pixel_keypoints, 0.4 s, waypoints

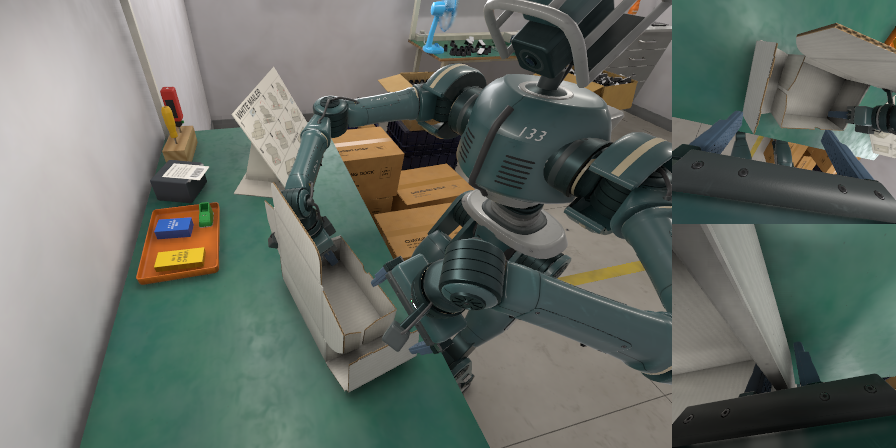R -17 79 822, 33 57 75, -47 -59 65, 28. L 101 146 539, -23 44 87, -48 -83 30, 110. Base. Camera 632, 3 -75 -66

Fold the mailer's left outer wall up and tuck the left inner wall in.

R473508503497556503488537503 L596631521545597520581708518
